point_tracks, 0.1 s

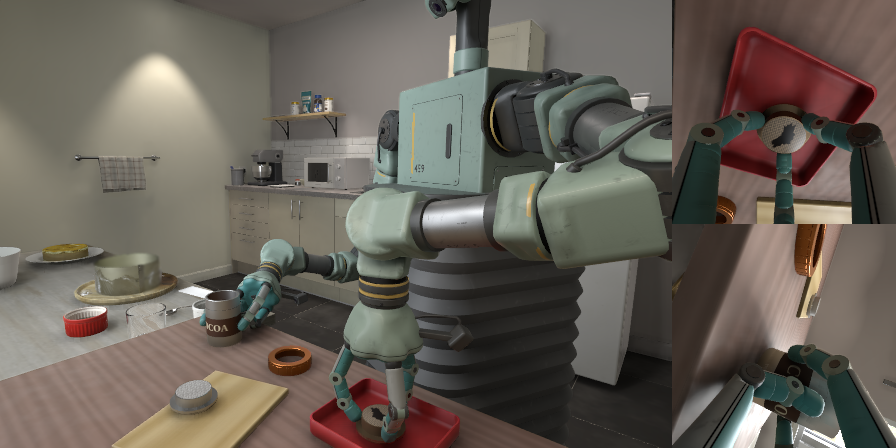R -181 197 770, -17 48 -86, -38 -84 -39, 57, tips 0 27 102, 9 8 148, -61 35 147. L 56 238 505, 0 99 16, 22 16 -96, 46, tips 0 29 146, 28 -16 147, -27 -16 147. Base. Camera 341, 0 -99 -16
0: (260.9, 287.5, 0.873)
1: (249.6, 341.0, 0.785)
2: (230.4, 311.4, 0.755)
3: (0.000, 0.027, 0.102)
4: (0.009, 0.008, 0.148)
5: (-0.061, 0.035, 0.147)
10: (381.7, 322.6, 0.486)
11: (388.6, 430.6, 0.474)
12: (371.5, 398.4, 0.537)
13: (0.000, 0.029, 0.146)
14: (0.028, -0.016, 0.147)
15: (-0.027, -0.016, 0.147)
base: (0.000, 0.000, 0.000)

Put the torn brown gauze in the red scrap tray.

0: (260.8, 287.6, 0.873)
1: (247.9, 338.5, 0.782)
2: (232.2, 314.6, 0.758)
3: (0.000, 0.026, 0.105)
4: (0.001, 0.009, 0.145)
5: (-0.050, 0.029, 0.149)
10: (382.0, 323.7, 0.486)
11: (388.9, 431.7, 0.474)
12: (371.7, 399.3, 0.537)
13: (0.000, 0.036, 0.146)
14: (0.031, -0.018, 0.146)
15: (-0.030, -0.018, 0.146)
